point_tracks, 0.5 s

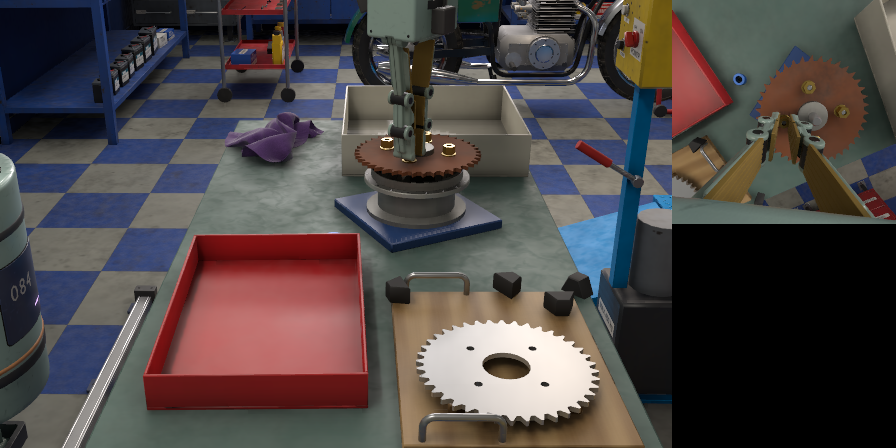R 112 -124 1295, 1 91 40, 61 -33 72, 16. Camera 561, -1 -91 -41
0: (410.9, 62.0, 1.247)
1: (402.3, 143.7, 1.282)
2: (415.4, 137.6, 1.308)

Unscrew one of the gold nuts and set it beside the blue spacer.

0: (410.6, 62.0, 1.246)
1: (411.5, 143.7, 1.282)
2: (406.3, 137.6, 1.308)
